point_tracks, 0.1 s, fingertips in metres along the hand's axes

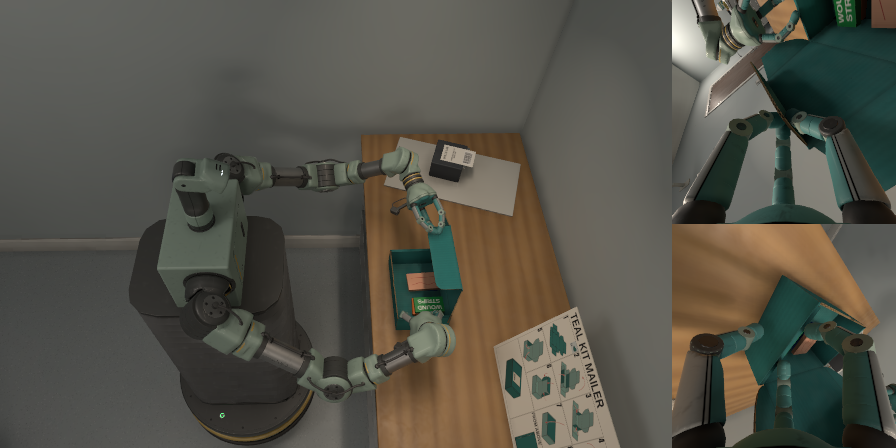R 240 282 1536, -2 0 100, -2 -100 0, 55, tips 0 -35 147, 30 17 146, -31 18 147. L 289 20 1540, 35 88 -33, 3 34 94, 0, tips 0 10 147, 4 -4 144, -5 -4 147. Base. Camera 2356, 0 -57 -82
0: (426.1, 329.5, 1.416)
1: (418.4, 333.9, 1.536)
2: (417.8, 308.1, 1.536)
3 thumb: (0.000, -0.035, 0.147)
4 index: (0.030, 0.017, 0.146)
5 middle: (-0.031, 0.018, 0.147)
10: (418.3, 194.1, 1.579)
11: (434.5, 231.0, 1.549)
12: (435.6, 228.7, 1.531)
13 thumb: (0.000, 0.010, 0.147)
14 index: (0.004, -0.004, 0.144)
15 middle: (-0.005, -0.004, 0.147)
base: (0.000, 0.000, 0.000)

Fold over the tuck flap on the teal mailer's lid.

0: (425.2, 330.3, 1.422)
1: (418.0, 335.2, 1.542)
2: (417.2, 309.9, 1.543)
4 index: (0.033, 0.008, 0.146)
5 middle: (-0.030, 0.017, 0.146)
10: (418.7, 194.3, 1.580)
11: (433.6, 233.3, 1.569)
12: (437.1, 226.8, 1.515)
13 thumb: (0.000, -0.013, 0.131)
14 index: (-0.021, 0.011, 0.122)
15 middle: (0.023, 0.013, 0.121)
